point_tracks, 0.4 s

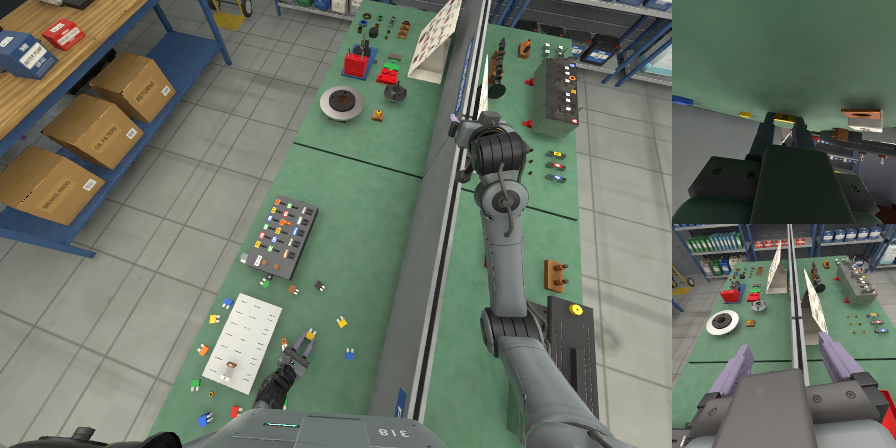R 343 -252 593, 23 -61 76, 97 17 -17, 94. L -101 418 859, 42 -44 80, -86 -48 19, 28. Base. Camera 973, 0 -36 -93
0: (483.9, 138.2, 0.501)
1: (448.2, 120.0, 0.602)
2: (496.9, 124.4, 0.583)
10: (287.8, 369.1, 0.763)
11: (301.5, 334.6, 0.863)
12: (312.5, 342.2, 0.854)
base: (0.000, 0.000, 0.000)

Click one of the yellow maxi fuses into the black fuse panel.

0: (484.0, 138.1, 0.501)
1: (448.3, 119.9, 0.602)
2: (497.0, 124.3, 0.583)
10: (283.0, 374.7, 0.692)
11: (302.0, 338.8, 0.789)
12: (307.0, 342.3, 0.785)
